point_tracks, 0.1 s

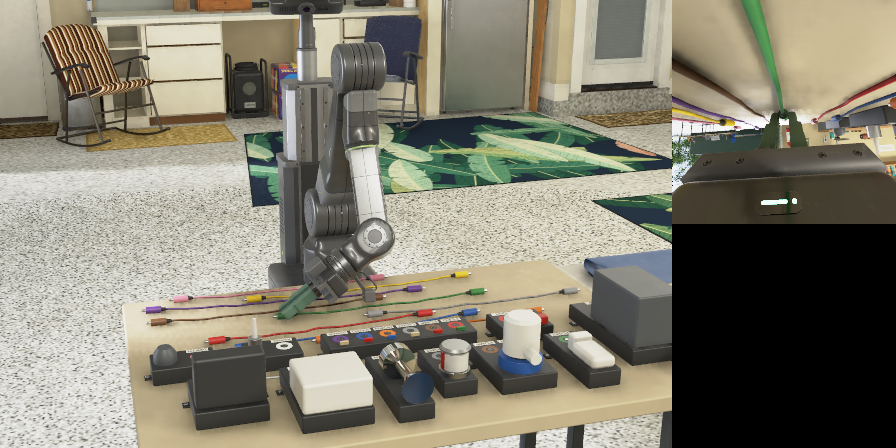R -95 170 1794, -78 63 -5, 29 28 -91, 13. Base. Camera 710, -1 -95 -30
0: (333.8, 270.7, 1.800)
1: (284.5, 306.2, 1.809)
2: (288.5, 312.3, 1.779)
base: (0.000, 0.000, 0.000)

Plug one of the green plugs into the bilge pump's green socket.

0: (334.9, 268.3, 1.797)
1: (286.2, 304.9, 1.801)
2: (288.7, 308.7, 1.782)
